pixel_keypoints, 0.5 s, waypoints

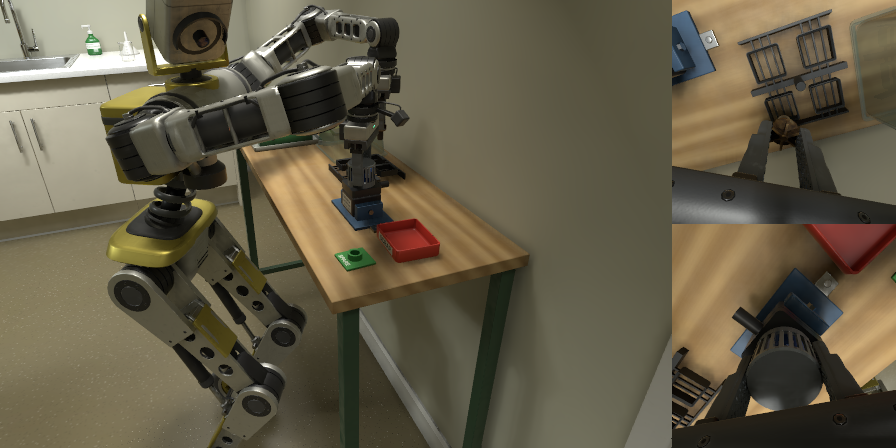R 56 -107 1012, 2 88 48, -29 46 -84, 58. L 110 -249 1163, 2 88 48, 18 -47 86, 26. Base. Camera 483, -2 -88 -48

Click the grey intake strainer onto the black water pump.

R525341499530410508519437490 L544273500544345497542352502 B500500500
